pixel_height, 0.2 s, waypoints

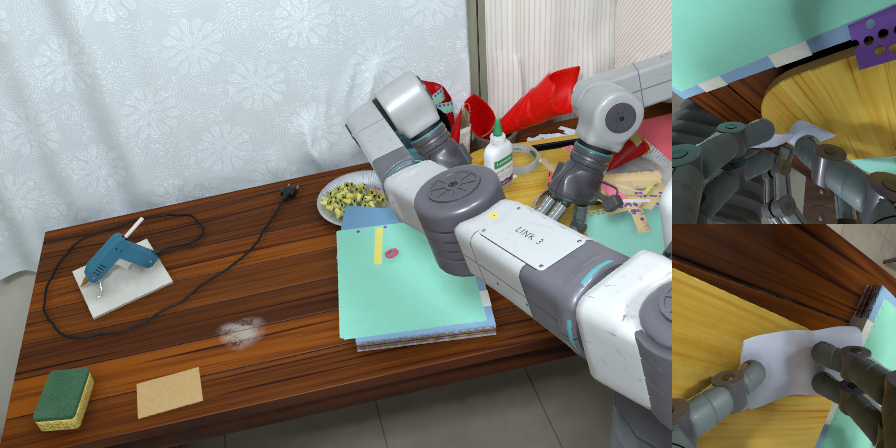R 220 861 956, -43 86 -28, -73 -51 -46, 31, tips 0 -21 145, 12 26 146, -12 27 147. L 124 818 988, 45 81 -38, 49 13 86, 13, tips 0 16 146, 12 -15 146, -12 -15 146. Camera 917, -9 62 78, 99 14 0

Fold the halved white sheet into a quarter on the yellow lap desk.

R548249053503499495498t500499501i500497500m500496500 L484221099500500500501t500501500i500500500m500500500
